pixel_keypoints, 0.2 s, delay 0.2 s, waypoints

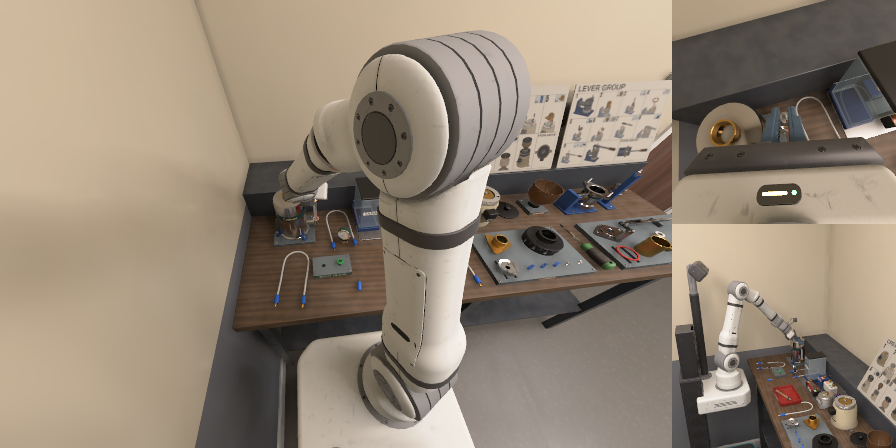R -74 -100 728, 6 -5 100, 100 7 -6, 11. Camera 657, 0 -67 -75

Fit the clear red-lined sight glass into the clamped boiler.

R469448504474453503480454504
